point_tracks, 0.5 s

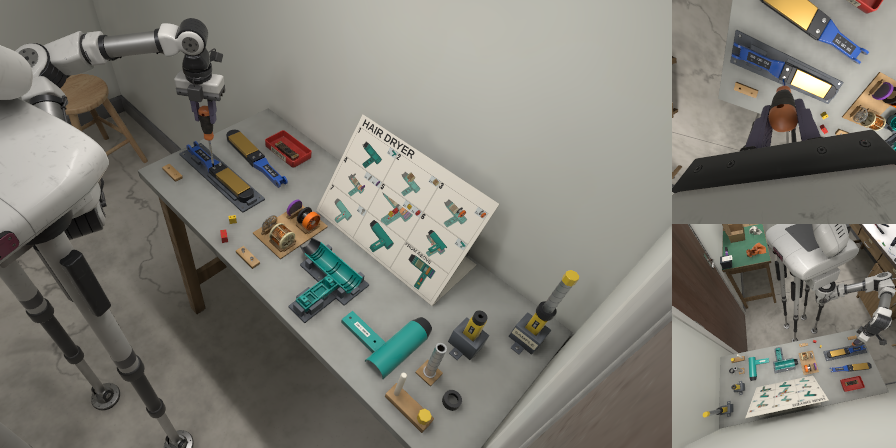R -345 -283 1292, -7 66 75, 98 16 -6, 31. Base. Camera 1021, 7 -66 -75
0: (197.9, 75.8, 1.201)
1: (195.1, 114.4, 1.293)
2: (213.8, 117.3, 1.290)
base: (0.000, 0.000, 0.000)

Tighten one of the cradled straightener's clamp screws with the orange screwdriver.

0: (198.3, 79.6, 1.209)
1: (197.1, 118.6, 1.299)
2: (212.8, 119.6, 1.301)
